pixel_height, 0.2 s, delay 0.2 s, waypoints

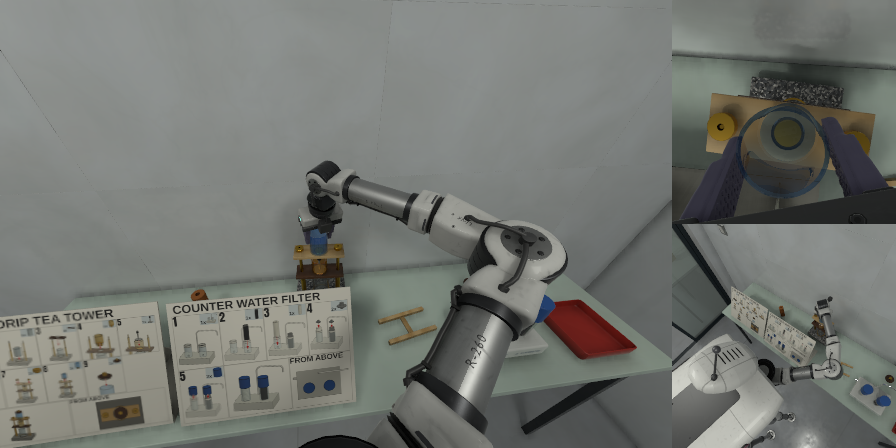R -53 414 532, -12 95 28, 92 0 40, 57. Base. Camera 700, 0 57 82, 100 0 0

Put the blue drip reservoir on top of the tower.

R317236284499500500513 B500499500
